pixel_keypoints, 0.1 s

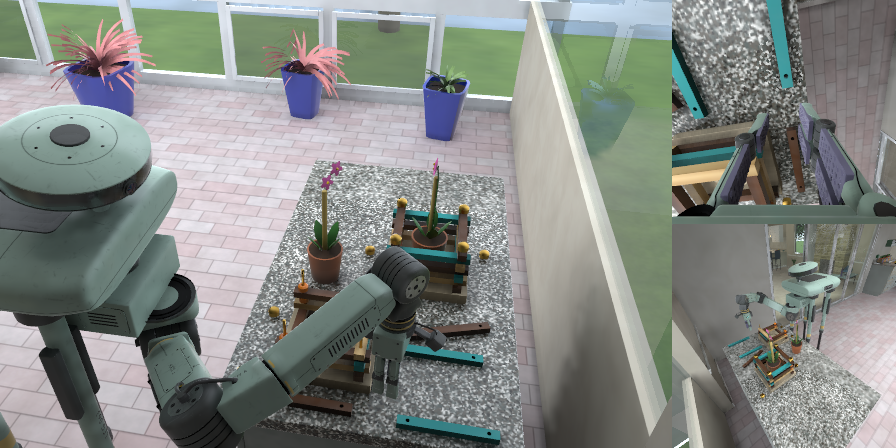R 96 276 1063, -2 80 59, -36 55 -75, 35. Base. Camera 967, 0 -81 -59

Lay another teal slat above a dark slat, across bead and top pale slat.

R585681503581730502575766501 B500500500
